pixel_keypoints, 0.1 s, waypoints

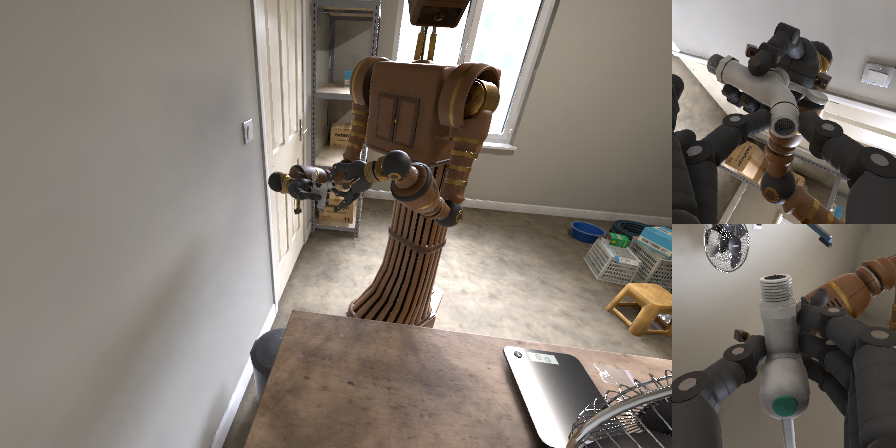R -47 -90 1005, 73 30 -61, 67 -13 73, 18, tips 0 -20 145, 23 16 147, 0 16 147, -23 16 147. L -8 -126 959, -71 12 69, -34 -92 -19, 17, tips 0 18 144, 23 -79 145, 0 -16 145, -23 -78 145. Camera 1491, 4 -87 -49

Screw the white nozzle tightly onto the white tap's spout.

R461446499483459507488456497t500523490i500485494m500485494r500486494 L526426500498435509495443492t500483493i500500500m500525488r500500500
